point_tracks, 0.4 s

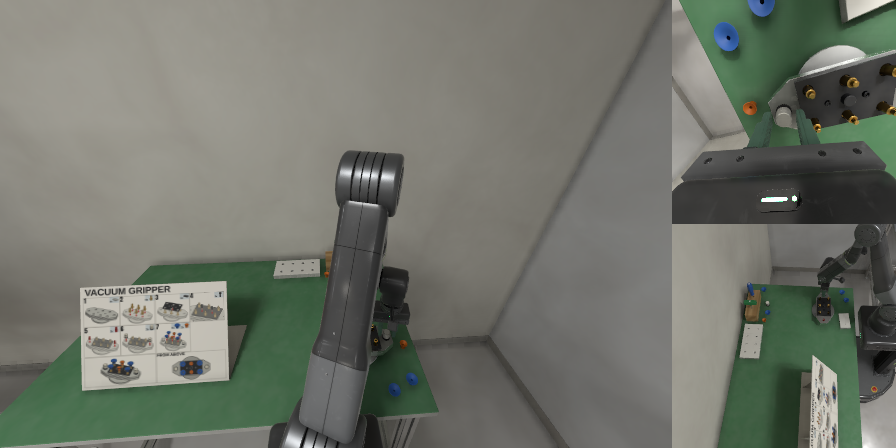R 169 359 746, 0 87 49, -99 -5 10, 34. Base. Camera 1601, 0 -87 -49
0: (390.0, 305.9, 0.687)
1: (394.0, 331.6, 0.743)
2: (377.5, 330.0, 0.748)
base: (0.000, 0.000, 0.000)

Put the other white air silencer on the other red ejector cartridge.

0: (387.7, 292.6, 0.691)
1: (392.2, 317.3, 0.754)
2: (375.0, 319.5, 0.746)
